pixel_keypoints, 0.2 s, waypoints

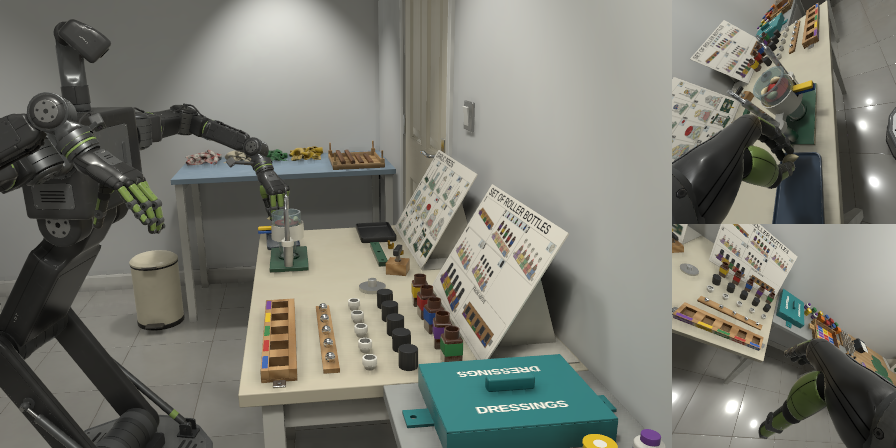R -370 -1 1079, 3 96 28, 98 2 -18, 96, tips 15 -12 123, 21 106 124, 4 106 125, -13 107 122, -28 104 102. L -199 -28 1898, 3 96 27, -59 -20 78, 6, tips 14 -36 124, 24 -58 125, 6 -57 125, -10 -42 56, -22 -42 51. Base. Camera 597, -3 -96 -28

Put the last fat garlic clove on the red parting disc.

R282398499261497499322499499t500500500 L433429499434484497437486501t501489496i499505498m500505498r500500500l501500501 B504504500
